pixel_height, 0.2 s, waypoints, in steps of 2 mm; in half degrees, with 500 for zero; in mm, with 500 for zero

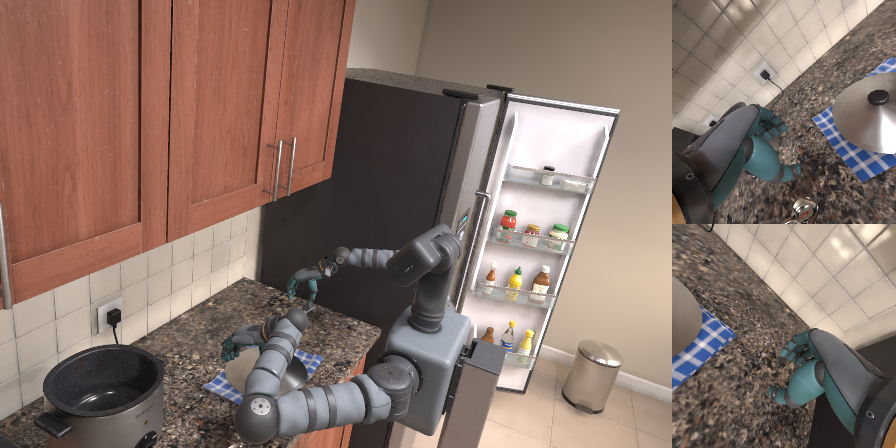R -4 854 1510, -7 100 2, -96 -7 27, 52, tips 15 13 124, 21 80 125, 4 80 125, -13 81 122, -27 83 109. L -114 773 1029, -12 99 7, 85 14 -51, 57, tips 15 -10 124, 20 -82 126, 4 -83 125, -12 -83 122, -27 -85 109. Camera 1886, 5 35 94, 99 -14 0

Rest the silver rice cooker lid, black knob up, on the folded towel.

done
